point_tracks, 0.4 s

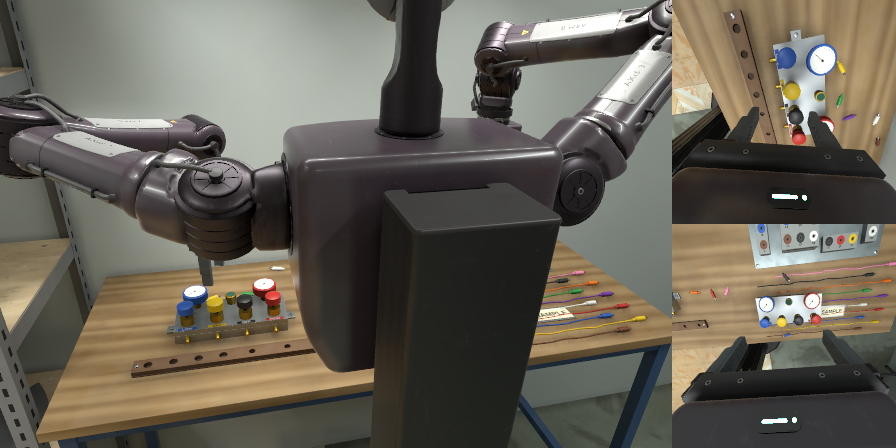R 321 -98 996, -1 91 42, 98 -8 19, 110. L -257 96 964, 0 90 43, 5 -43 90, 70. Base. Camera 673, 1 -91 -42
0: (491.6, 122.3, 0.946)
1: (455.3, 179.5, 0.984)
2: (510.5, 175.9, 1.008)
10: (206.0, 216.7, 0.912)
11: (218.7, 258.0, 1.004)
12: (206.0, 280.4, 0.923)
base: (0.000, 0.000, 0.000)

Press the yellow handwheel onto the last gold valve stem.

0: (492.0, 122.3, 0.945)
1: (455.6, 179.4, 0.984)
2: (510.7, 175.9, 1.008)
10: (210.2, 206.3, 0.865)
11: (223.1, 250.9, 0.957)
12: (210.1, 273.7, 0.875)
base: (0.000, 0.000, -0.001)
